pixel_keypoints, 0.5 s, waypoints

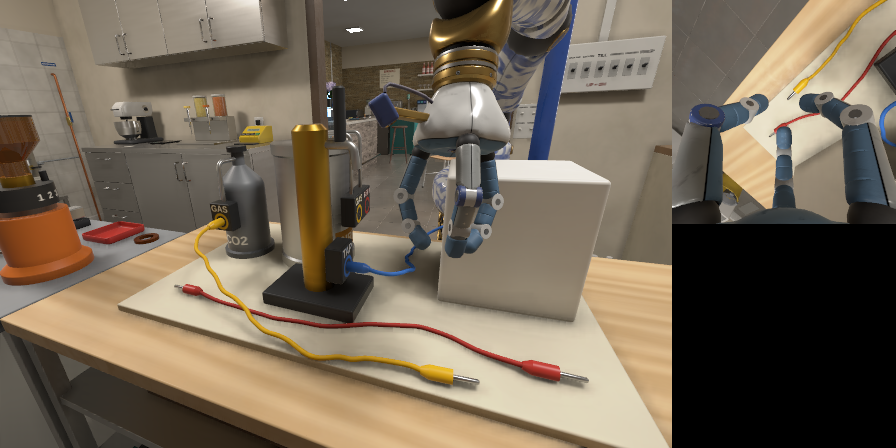R 116 15 321, -7 100 7, 13 -6 99, 37, tips 0 -27 147, 23 13 147, -23 13 147. Base. Camera 1114, -4 -94 -34

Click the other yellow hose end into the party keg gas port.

R594503640602668673601632650t500500500i501500500m500500501 B500500500
